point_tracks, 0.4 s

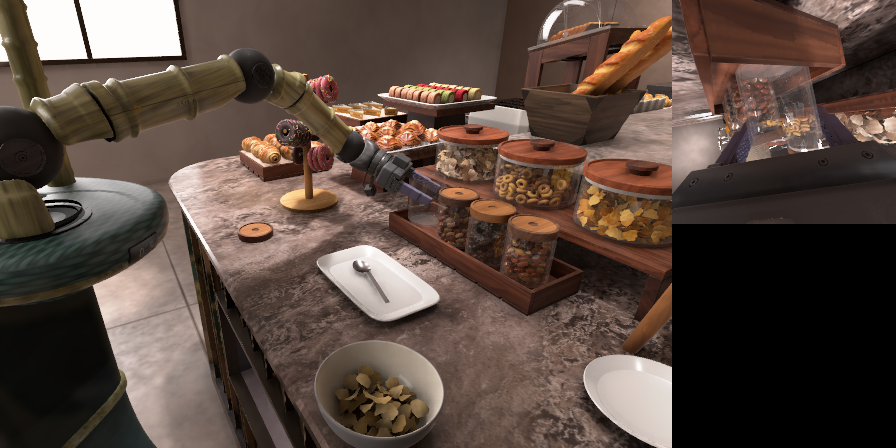R 220 -71 968, 84 52 -16, 40 -39 83, 82. Camera 438, -1 -91 -41
0: (385.1, 167.0, 0.987)
1: (424.6, 199.8, 0.926)
2: (433.6, 185.6, 1.010)

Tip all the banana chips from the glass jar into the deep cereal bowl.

0: (386.3, 174.8, 0.991)
1: (426.7, 206.4, 0.938)
2: (433.8, 194.7, 1.005)
